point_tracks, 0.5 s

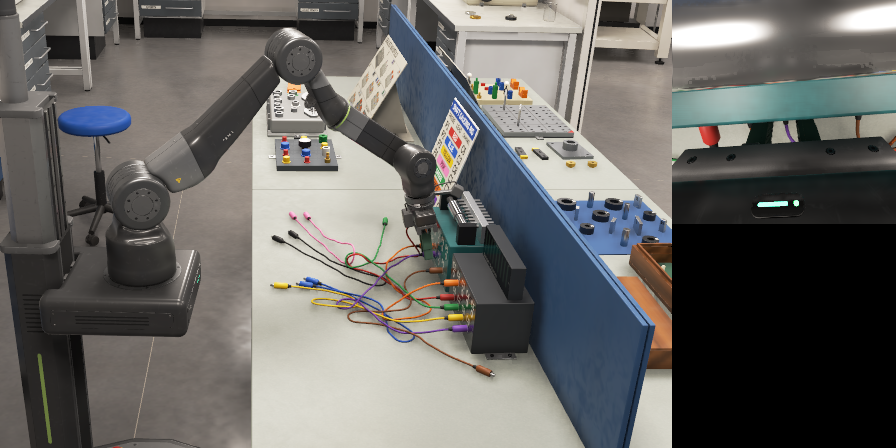R 214 64 2025, 16 89 43, 9 42 -90, 24. Base. Camera 1786, 3 -91 -41
0: (420.0, 204.3, 1.974)
1: (424.4, 246.2, 2.045)
2: (427.8, 254.5, 2.005)
base: (0.000, 0.000, 0.000)

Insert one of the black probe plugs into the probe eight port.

0: (412.1, 186.5, 1.957)
1: (416.0, 229.2, 2.029)
2: (420.3, 237.1, 1.989)
